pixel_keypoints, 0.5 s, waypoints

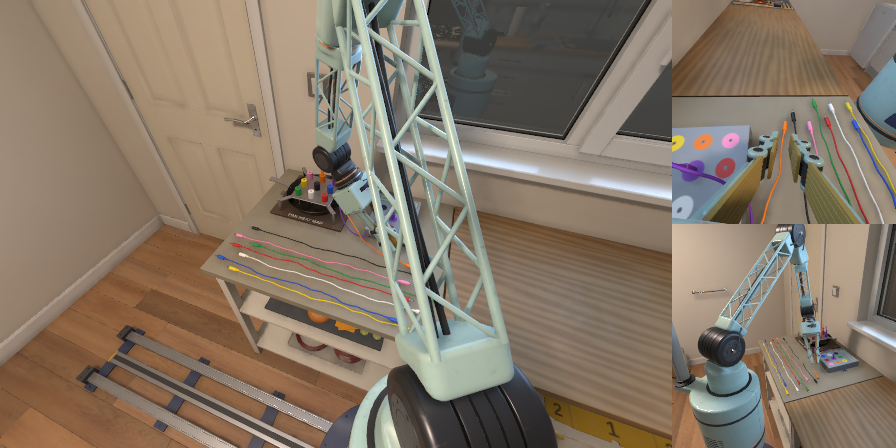R 176 60 907, 56 78 28, -54 59 -60, 21. Base. Camera 1560, 0 -71 -71

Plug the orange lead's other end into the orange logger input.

R543511538569545512564557513 B500500500
